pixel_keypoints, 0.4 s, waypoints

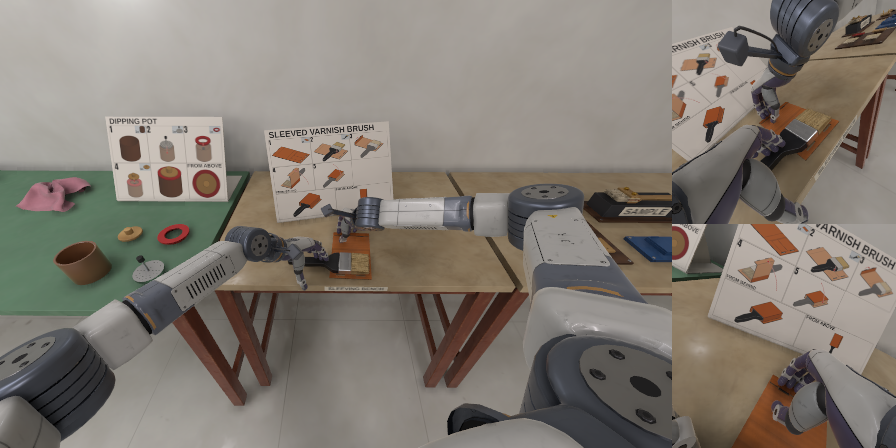R 17 36 835, -25 69 68, -4 -71 71, 26, tips 15 30 123, 21 68 124, 4 74 126, -12 72 122, -28 68 109. L -58 124 713, 31 77 56, -46 64 -62, 88, tips 15 4 124, 21 -99 126, 5 -98 125, -12 -99 121, -28 -99 105. Camera 585, 0 -77 -64

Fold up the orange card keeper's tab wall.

R514469519505523503504505514t500494502i500501501m500495499r500498500l500504500 L461524518468596510486556508t500500500i500500501m500500501r497510502l500501500
